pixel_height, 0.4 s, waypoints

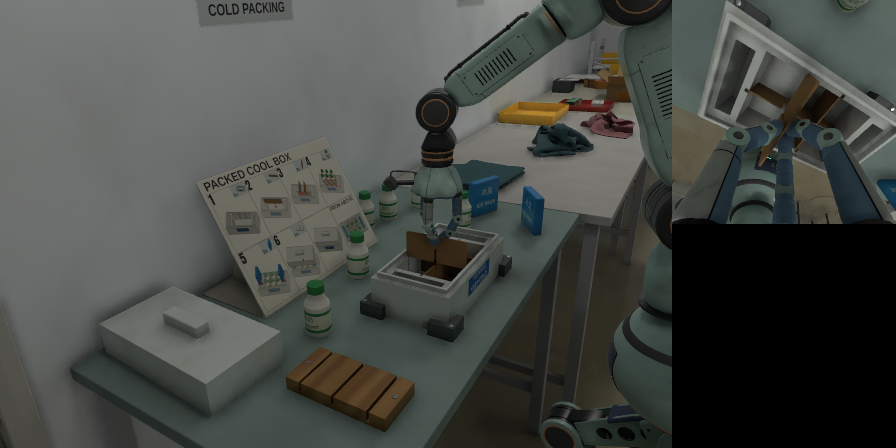R 177 431 958, 0 100 -4, 57 3 82, 1, tips 0 -9 147, 7 5 146, -6 5 146. Base. Camera 566, -2 38 93, 100 6 0

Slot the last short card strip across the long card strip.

R436238130500500500499t500512493i487491491m513491491 B500500500
